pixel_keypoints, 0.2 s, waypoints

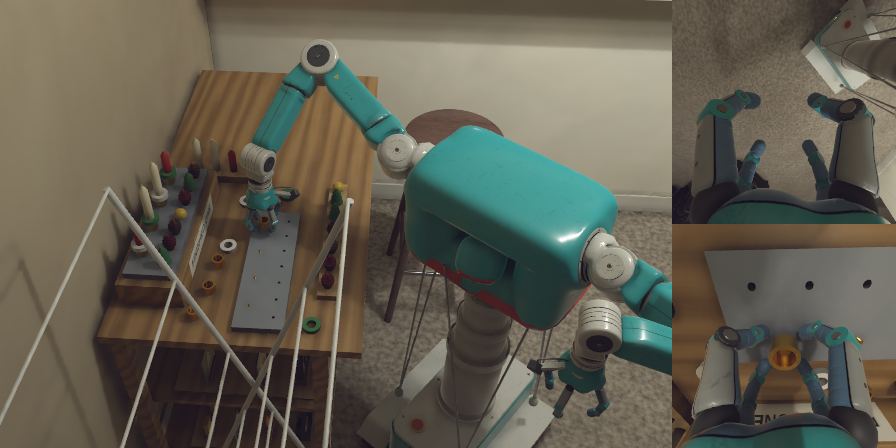R -193 -4 1869, 0 72 69, -76 44 -47, 47, tips 0 -30 123, 30 0 123, 0 30 123, -30 0 123. L 436 323 1297, 1 72 70, -74 -46 49, 70, tips 0 42 123, 41 0 123, 0 -41 123, -42 0 123. Base. Camera 2100, 0 -72 -70

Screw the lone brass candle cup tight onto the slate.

R424445500433483505421510495i500500500m500500500r500500500 L747701500710735501755779499t500500500i501500500m500499500r499500500 B500500500
